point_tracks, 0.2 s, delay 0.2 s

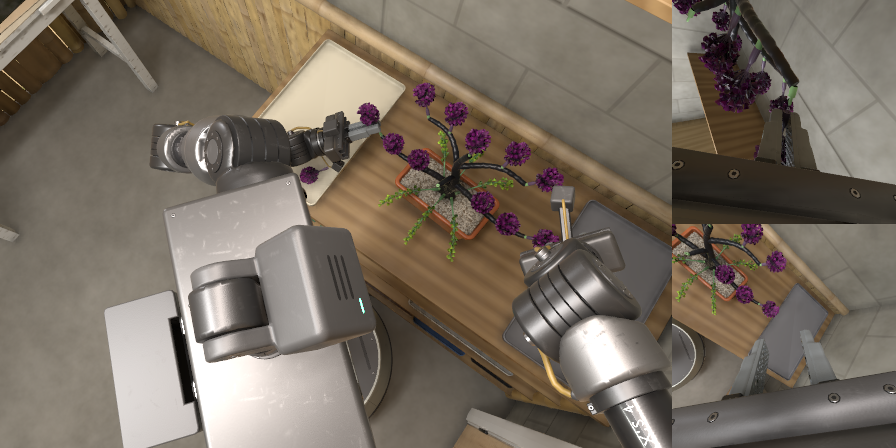R 336 32 697, 41 -15 90, 84 -32 -44, 36. L 90 -227 1116, 90 -19 -39, 3 -87 49, 7. Base. Camera 1983, -4 -28 -96
0: (569.2, 263.5, 0.589)
1: (547.0, 250.5, 0.709)
2: (587.6, 238.9, 0.684)
10: (327.5, 138.4, 1.163)
11: (373.8, 120.8, 1.123)
12: (373.9, 129.6, 1.109)
base: (0.000, 0.000, 0.000)

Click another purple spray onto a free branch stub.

0: (569.2, 263.4, 0.589)
1: (547.0, 250.4, 0.709)
2: (587.6, 238.7, 0.684)
10: (329.5, 140.8, 1.171)
11: (375.5, 124.5, 1.130)
12: (375.6, 131.1, 1.120)
